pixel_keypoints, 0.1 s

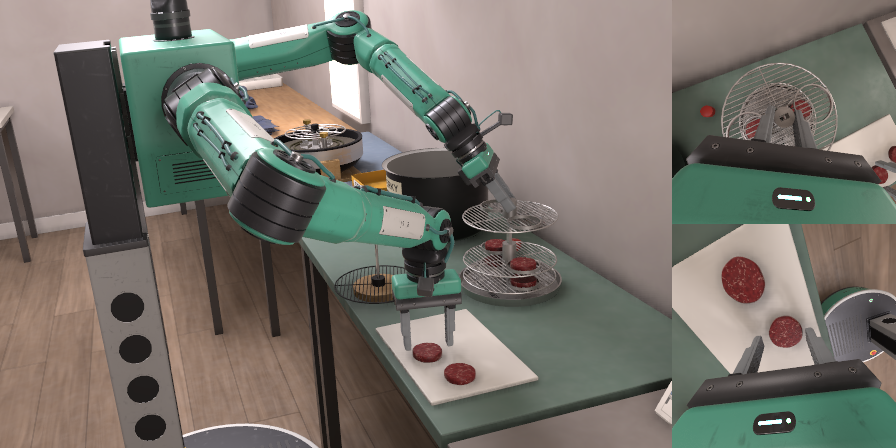R 161 202 1284, 8 94 33, -99 10 -4, 62. L 349 -43 1484, 61 79 11, -29 35 -89, 27. Base. Camera 677, -8 -94 -34

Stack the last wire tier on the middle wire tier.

R588577500 L636403502670476510671471494 B500500500
